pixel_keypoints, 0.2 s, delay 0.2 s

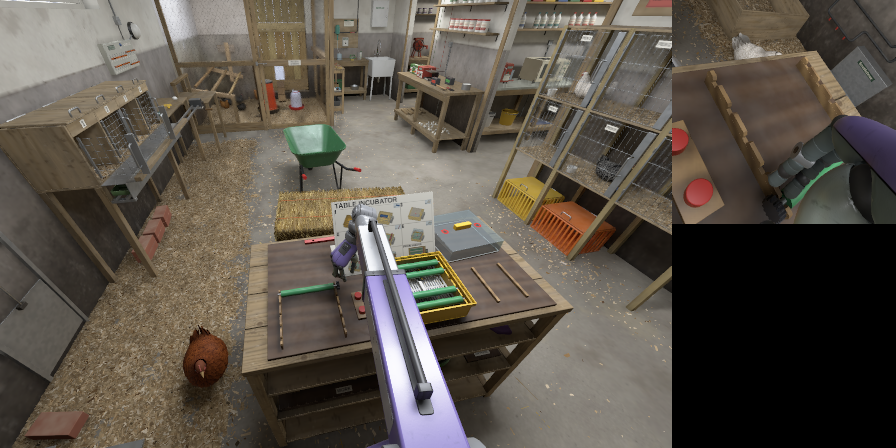R 41 179 959, 14 71 69, -78 50 -36, 27, tips 15 27 122, 24 69 123, 6 69 123, -8 31 79, -18 32 70. Base. Camera 1696, 0 -79 -62

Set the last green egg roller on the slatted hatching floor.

R495548496502570503496581502t500500500i500500500m500500500r500500500l500500501 B500500500
